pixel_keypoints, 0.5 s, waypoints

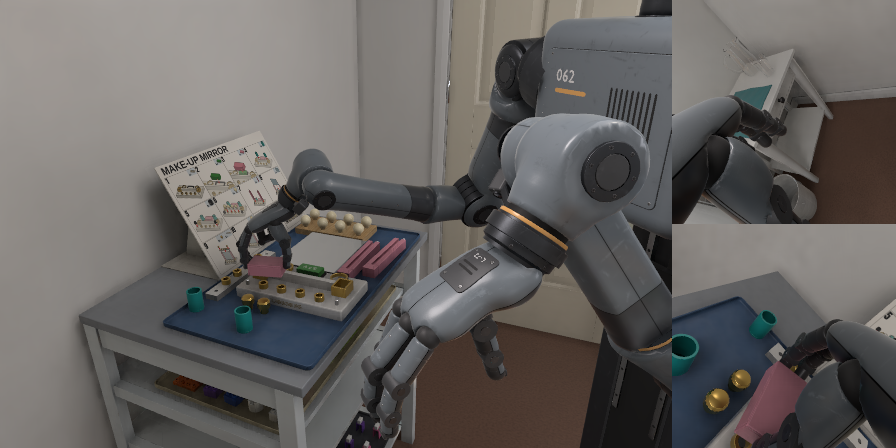R -145 78 1037, 3 92 38, -98 -5 19, 66, tips 17 6 124, 27 89 125, 6 88 124, -14 43 56. L 91 141 443, 4 92 38, 96 -14 24, 96, tips 17 13 122, 29 -106 123, 6 -107 125, -18 -107 121. Camera 1346, -4 -92 -38

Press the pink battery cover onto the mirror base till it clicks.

R467463555484544547456536558t503538493i498480498m500479496r500500500 L605555500656712500539754500
